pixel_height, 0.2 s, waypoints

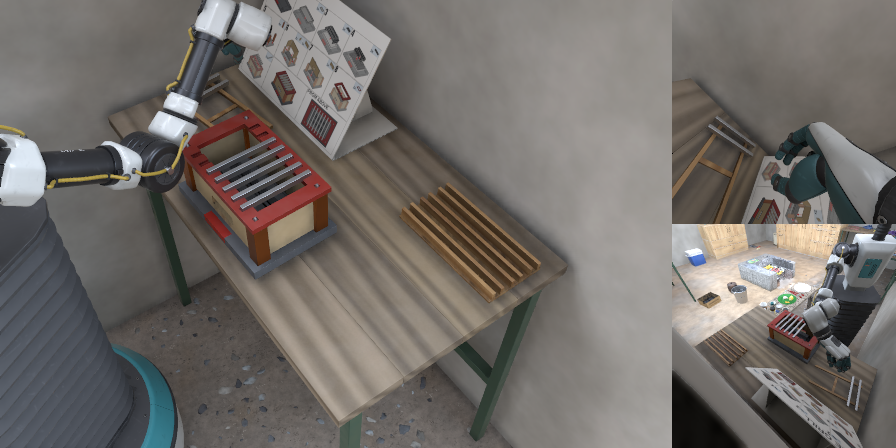R -225 880 1257, 5 93 37, -60 -27 76, 19, tips 15 29 124, 24 64 126, 7 64 125, -10 40 66, -22 39 59. Base. Camera 1071, 0 76 65, 100 0 0

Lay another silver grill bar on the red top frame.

R224049168500501495501t500500501i500500500m500500501r500500499l500500500 B500500500
